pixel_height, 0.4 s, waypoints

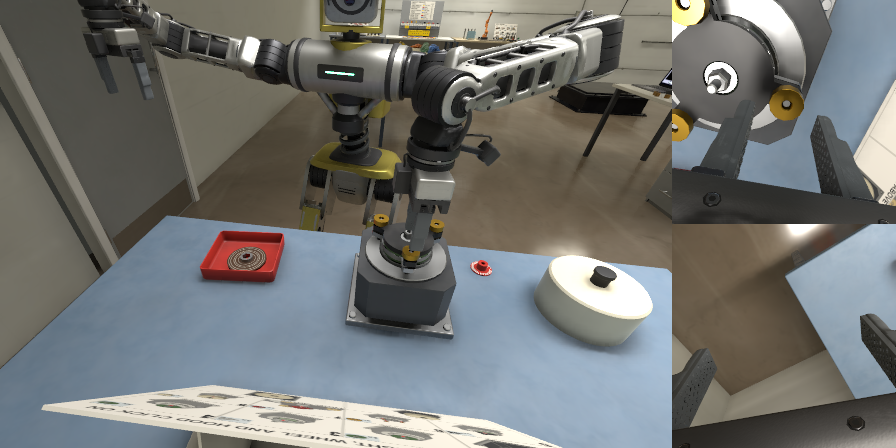R -466 166 750, 0 100 0, 90 0 -44, 110. L 133 294 400, -1 100 0, -7 0 -100, 44. Base. Camera 498, 1 57 82, 100 -2 0

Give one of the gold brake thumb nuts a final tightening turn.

R128090332 L411252165500492500500 B500500500
